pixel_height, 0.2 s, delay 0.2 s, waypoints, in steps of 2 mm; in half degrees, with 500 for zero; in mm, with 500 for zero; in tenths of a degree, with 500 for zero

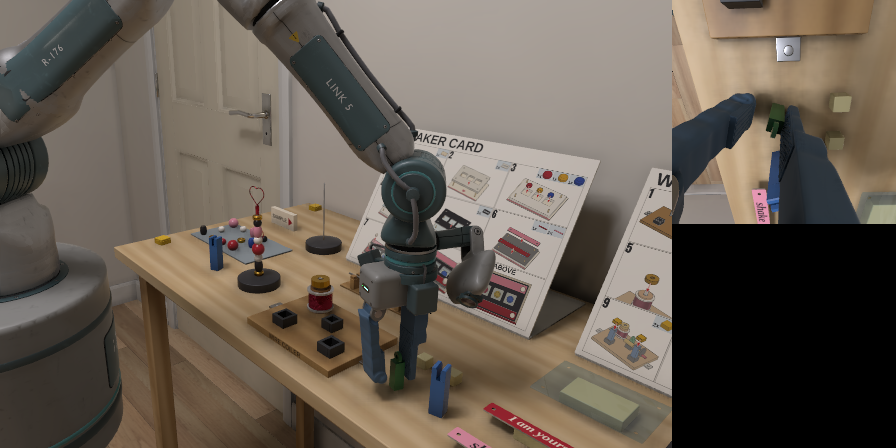R 96 414 639, 0 100 0, 92 0 39, 30. Base. Camera 1245, 1 32 95, 100 -2 0

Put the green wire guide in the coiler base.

R401366415500500500470 B500500500
